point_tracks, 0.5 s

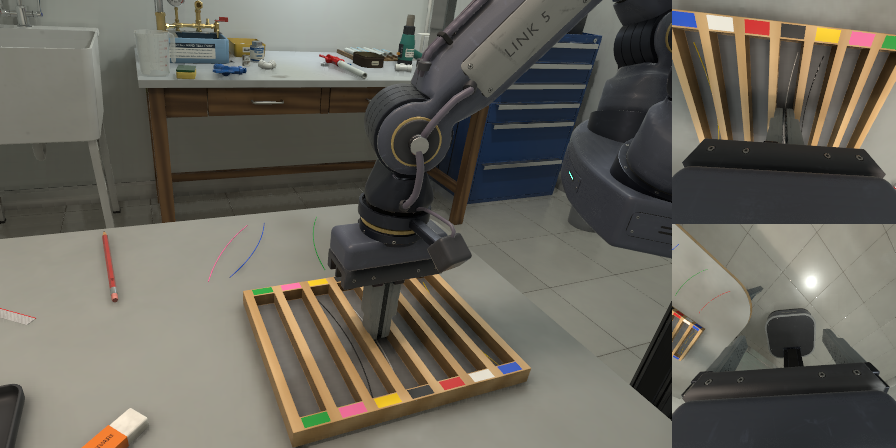R 181 -325 826, -8 88 47, 32 -42 85, 110. L 45 112 528, -8 88 47, -93 11 -36, 4. Camera 1162, 8 -88 -47
0: (452.6, -42.9, 0.770)
1: (433.9, 39.5, 0.771)
2: (444.3, 32.9, 0.881)
10: (389.8, 229.0, 0.472)
11: (365.6, 325.5, 0.523)
12: (384.9, 321.6, 0.532)

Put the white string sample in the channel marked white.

0: (452.7, -42.9, 0.770)
1: (433.9, 39.5, 0.771)
2: (444.3, 33.0, 0.881)
10: (389.0, 234.8, 0.474)
11: (363.6, 330.6, 0.525)
12: (385.4, 326.1, 0.535)
